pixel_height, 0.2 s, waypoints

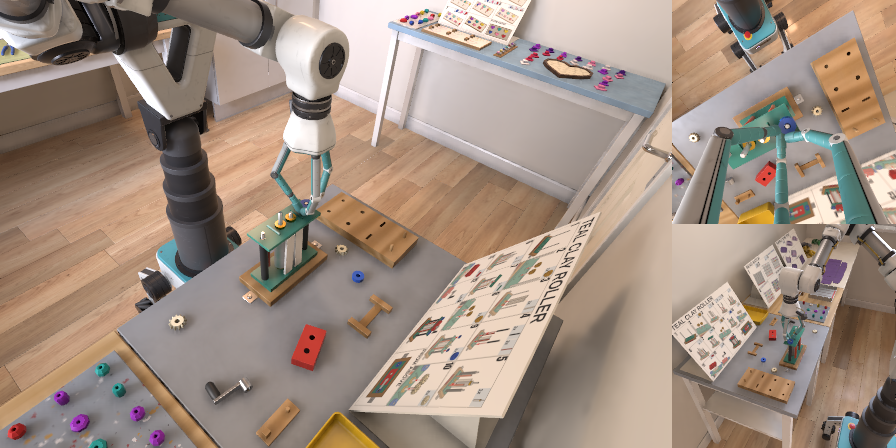R -11 489 543, 0 100 0, 99 0 -15, 1, tips 0 -9 197, -4 7 193, -3 -3 196. Base. Camera 637, 7 69 72, 100 -10 0

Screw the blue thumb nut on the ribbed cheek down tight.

R306206149501500500499t500502499i505497501m505502498 B500500500
